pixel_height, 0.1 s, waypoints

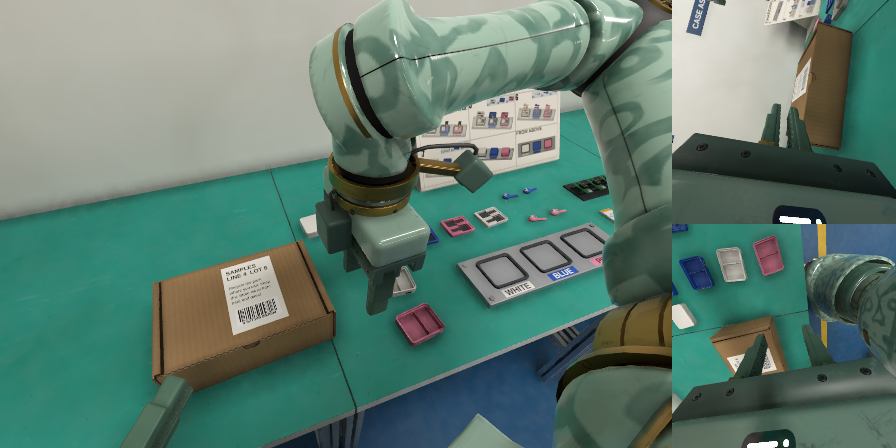R 31 284 207, 1 100 -1, 37 -1 -93, 50. L -166 354 116, 24 0 97, -1 100 0, 11. Base. Camera 469, 0 69 72, 100 0 0

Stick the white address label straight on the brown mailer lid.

R364280185501500499500 L168389122 B500500500
